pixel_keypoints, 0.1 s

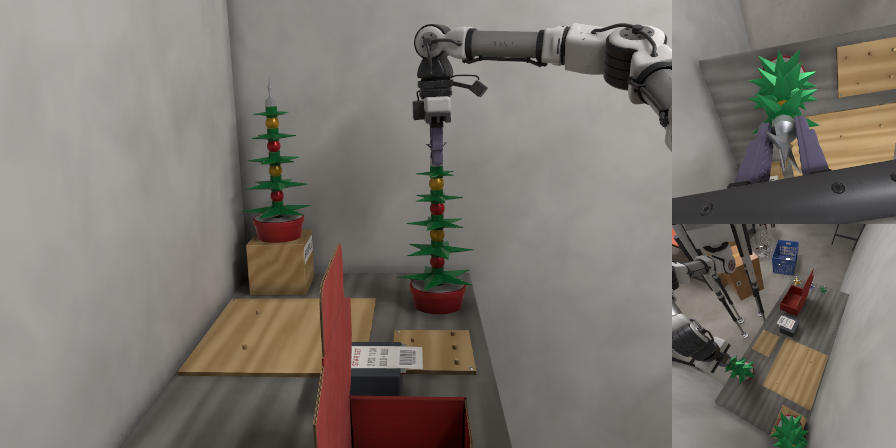R 201 -133 1361, 5 97 23, -6 24 -97, 24. Base. Camera 512, -4 -97 -24

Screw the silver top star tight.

R598310500599398497599402504 B500500500
